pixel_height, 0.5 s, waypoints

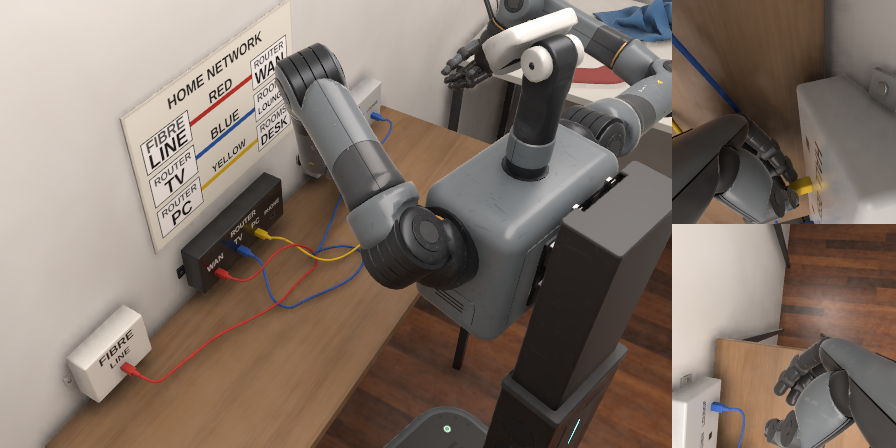R 263 905 1380, -84 46 -30, 36 87 33, 25, tips 17 26 123, 25 68 125, 6 67 124, -13 40 67. L 40 1019 1250, 9 6 99, -11 -99 7, 4, tips 15 -33 123, 24 -54 125, 6 -53 125, -13 -41 63. Base. Camera 1077, 0 71 71, 100 0 0

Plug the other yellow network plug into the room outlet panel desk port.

R449075171500500500501t500500500i500500500m500500500r500500499 L349149059500500500496t506465484i499518492m500517490r500499495 B500500500
